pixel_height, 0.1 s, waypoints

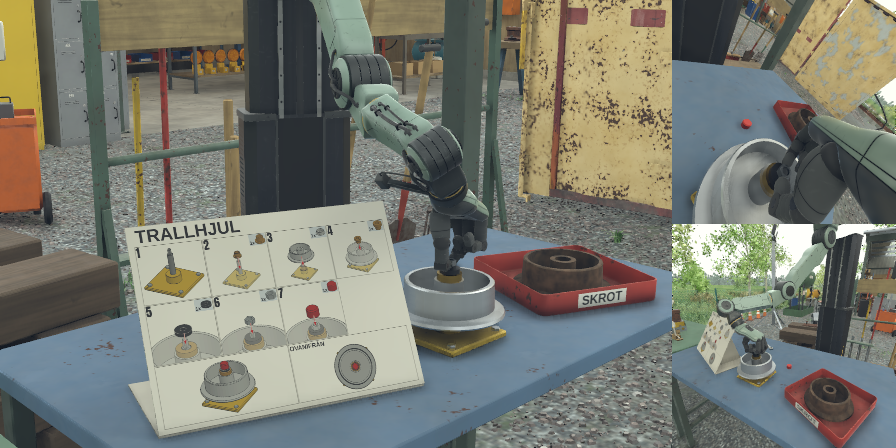R 204 486 1558, 2 100 3, 50 -4 87, 8, tips 22 35 129, 24 72 131, 8 53 89, -14 49 80. Base. Camera 614, 0 25 97, 100 0 0

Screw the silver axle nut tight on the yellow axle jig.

R450267127499557500492t501512495i502490494m500500495r500500496 B501500500
